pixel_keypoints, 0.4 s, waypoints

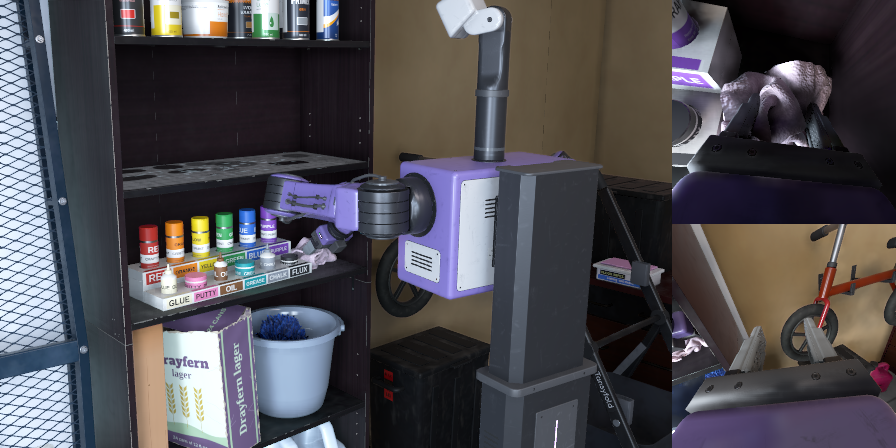R 263 31 2016, -38 -21 90, 92 -8 37, 55. L -58 79 2070, -50 52 70, 76 -13 64, 64. Base. Camera 1422, 0 -98 -22

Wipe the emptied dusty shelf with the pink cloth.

R620531501584517501608514501 L500511499488541497469547503 B500500500
